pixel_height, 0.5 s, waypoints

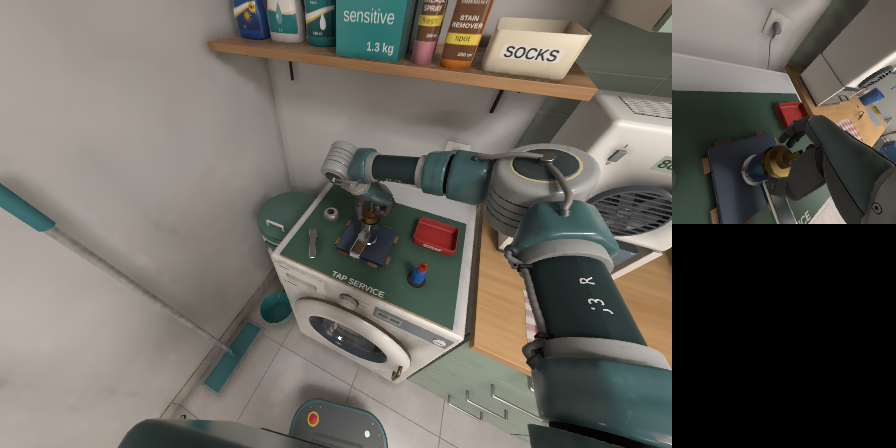R 104 468 458, -1 100 0, 96 1 27, 55, tips 15 11 124, 24 82 126, 6 82 125, -10 40 63, -22 40 57. Base. Head 12 48. Camera 602, 0 75 66, 100 0 0

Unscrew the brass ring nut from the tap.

R370213134498595499469t504546485i497475495m500477494r500500500l501499500 B500500500
